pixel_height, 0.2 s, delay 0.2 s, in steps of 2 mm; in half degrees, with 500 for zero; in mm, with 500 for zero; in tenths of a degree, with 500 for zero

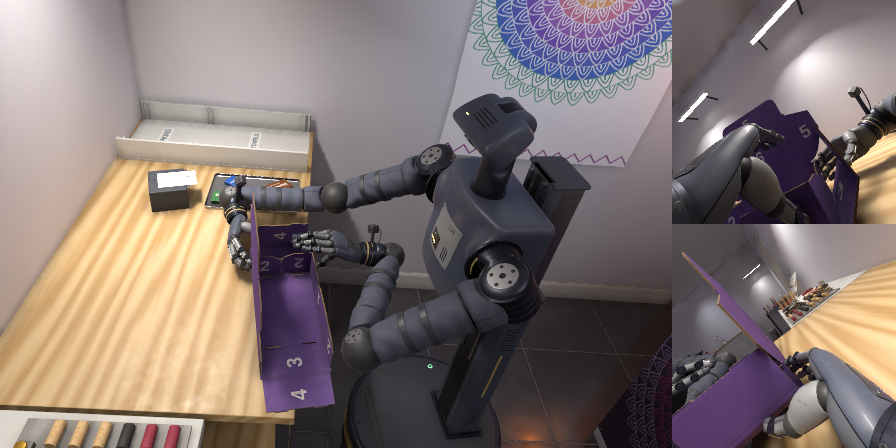R -118 925 1011, 82 25 -51, -51 -4 -86, 83, tips 16 6 125, 21 105 124, 4 103 125, -13 98 122, -27 96 107. L 4 879 971, -88 47 -6, 46 88 11, 96, tips 14 15 122, 21 -104 125, 4 -106 126, -13 -107 122, -28 -104 102. Base. Camera 1834, 6 62 78, 100 -9 0

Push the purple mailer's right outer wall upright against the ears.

R262253453503514503484t500502500i499494502m500498500r500499500l500502499 L309246483485499528493t502491503i500498500m500500500r500500500l499500500
